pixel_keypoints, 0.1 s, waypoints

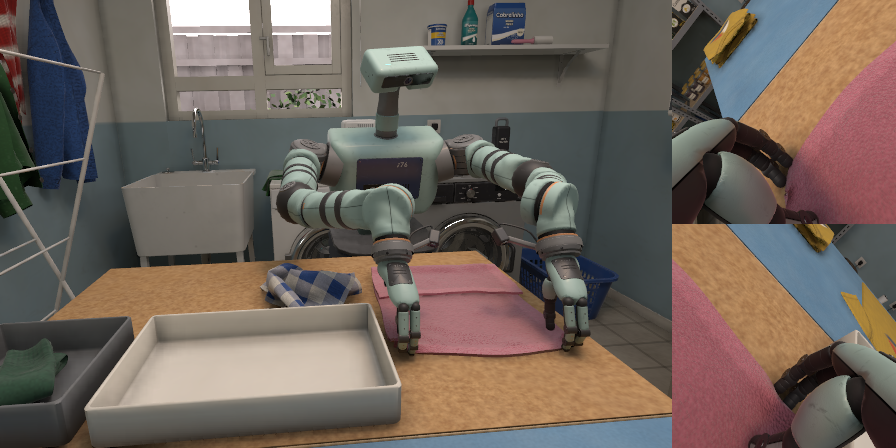R 103 172 627, 2 96 30, 3 29 -96, 35, tips 12 14 105, 18 66 106, 4 58 105. L 339 165 632, 2 96 29, -3 -29 96, 36, tips 12 -15 105, 18 -69 105, 4 -58 105. Base. Camera 1161, -2 -97 -25

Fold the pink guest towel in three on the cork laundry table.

R569563499565660489569682516t500506500i500495500m500495500 L731557502713654493726675520t501495500i500501500m500505500 B501500500
